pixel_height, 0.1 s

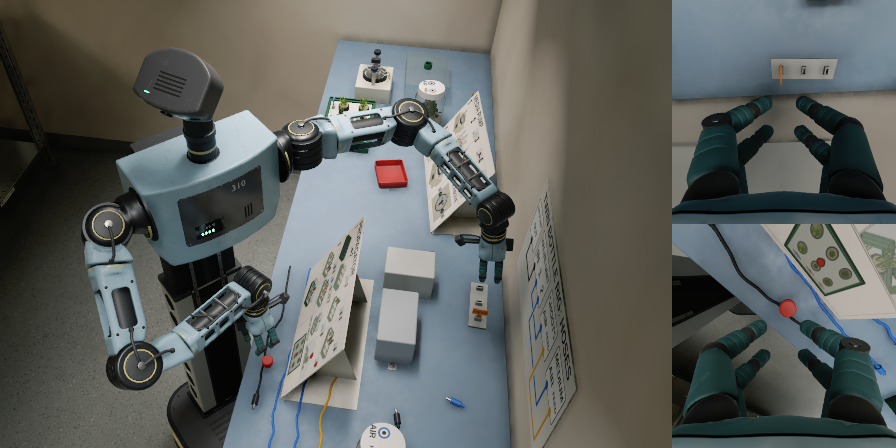R -161 1308 874, 0 100 0, 60 0 -80, 33, tips 19 -25 132, 19 24 131, -19 24 131, -19 -24 131. L 425 1220 1032, 14 99 -3, 20 0 98, 24, tips 19 20 131, 19 -20 131, -19 -20 131, -19 20 131. Base. Camera 1425, 2 71 70, 100 -2 0

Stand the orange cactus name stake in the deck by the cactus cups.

R259349087500500500509t500496500i500505500m500505500r500495500 L485286149500500500499t500500500i500500500m500500500r500500500
